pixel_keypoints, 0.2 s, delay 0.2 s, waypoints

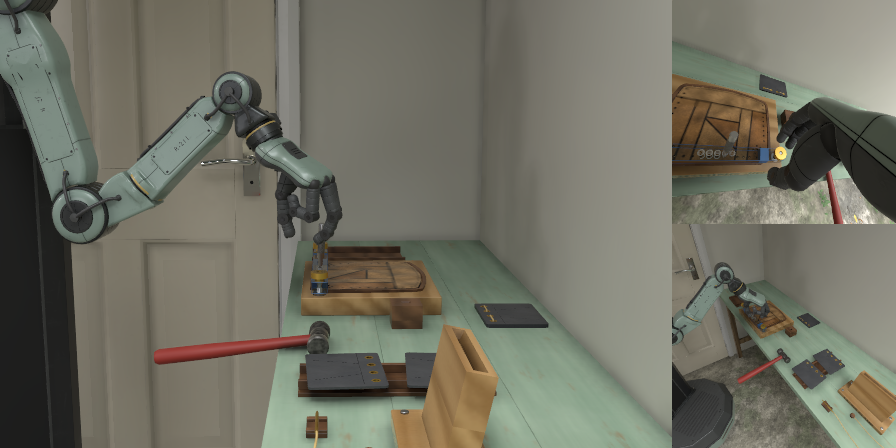R -49 11 1459, 0 97 26, 89 12 -44, 44, tips 20 21 149, 30 84 150, 8 84 150, -14 48 80. Base. Camera 1210, 0 -99 -16

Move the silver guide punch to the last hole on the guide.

R476377551462476537491478549t500505500i501498500m500497500r500500499 B500500500
